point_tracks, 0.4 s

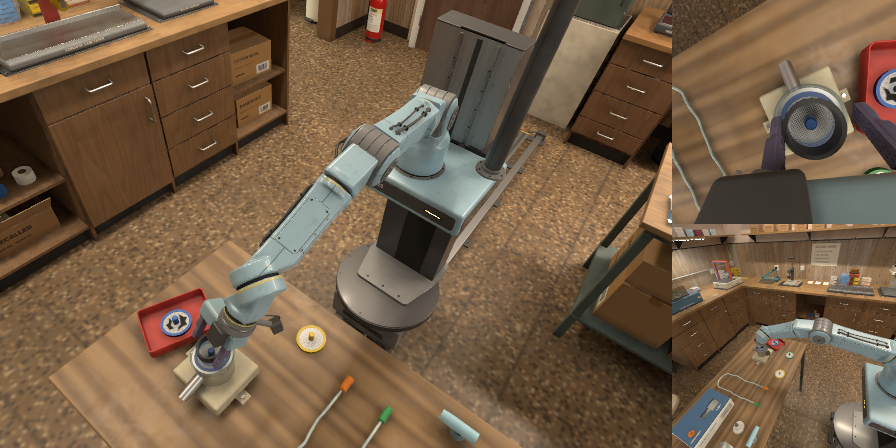R -224 255 817, -47 80 37, -64 -59 49, 67. Base. Camera 1706, 9 -68 -72
0: (240.8, 311.8, 0.773)
1: (228.3, 375.9, 0.796)
2: (204.8, 341.3, 0.838)
base: (0.000, 0.000, 0.000)

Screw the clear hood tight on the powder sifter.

0: (244.1, 298.8, 0.746)
1: (231.0, 365.5, 0.769)
2: (206.7, 330.2, 0.812)
